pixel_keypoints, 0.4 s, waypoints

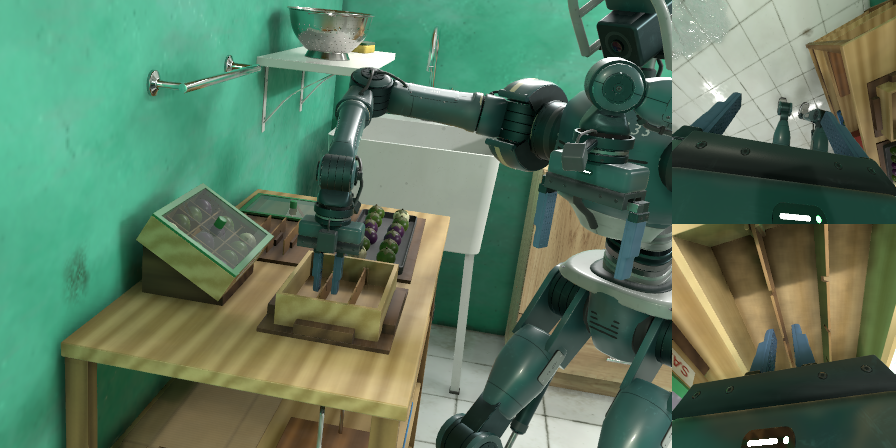R -18 110 1365, -10 95 30, 98 15 -16, 22. L 306 36 946, -9 95 30, -61 -29 74, 110. Base. Camera 1318, 9 -95 -30

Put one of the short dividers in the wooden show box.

R497479496479571496502576496 B500500500
